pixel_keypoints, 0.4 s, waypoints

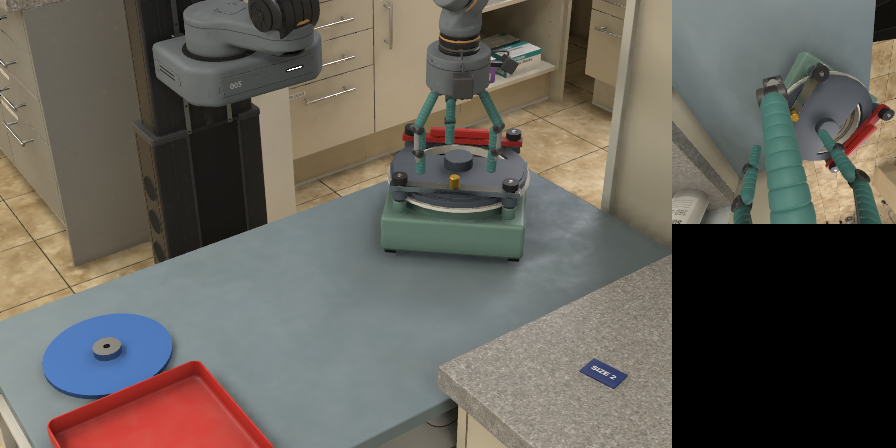R 196 -106 1664, 2 84 54, -87 -25 43, 117. Base. Camera 993, -3 -85 -53

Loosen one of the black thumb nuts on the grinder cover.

R655297501659411498644379503 B500499500
